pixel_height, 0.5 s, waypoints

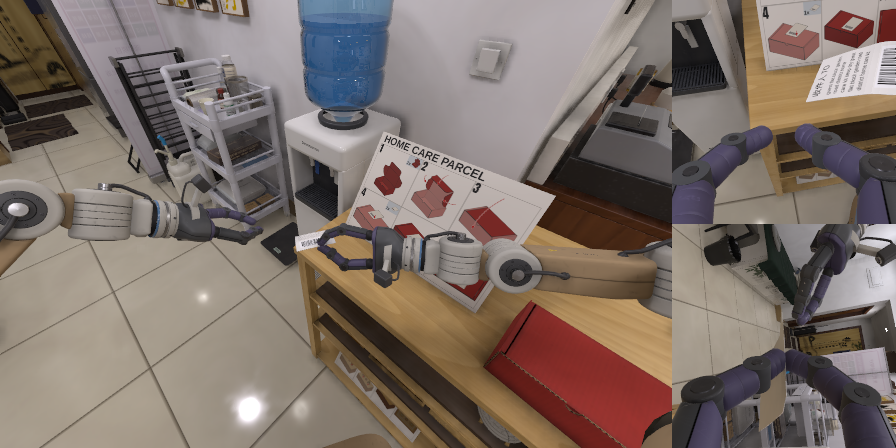R -22 378 345, -95 15 27, -7 -95 31, 0, tips 0 -5 145, 0 6 146. L -171 378 399, 65 56 51, 61 0 -79, 16, tips 0 16 146, 0 -16 147. Base. Camera 582, 0 68 73, 100 0 0

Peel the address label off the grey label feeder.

R324244203500500500501t500511494i500483491 L251225204500500500499t500500500i500500501 B495492404
